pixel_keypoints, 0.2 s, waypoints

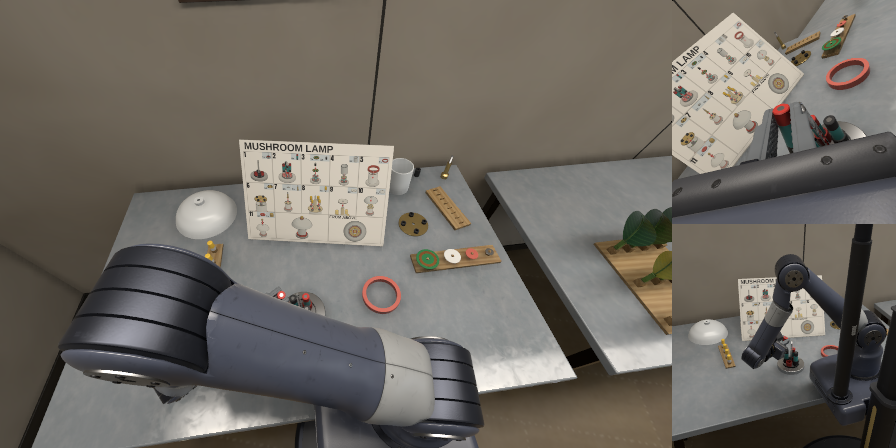R -123 160 624, 67 -43 60, 65 73 -21, 17. Base. Head -7 53. Camera 749, 0 -61 -80

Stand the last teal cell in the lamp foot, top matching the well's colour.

R399670518444608507449619510 B501500499 E497496
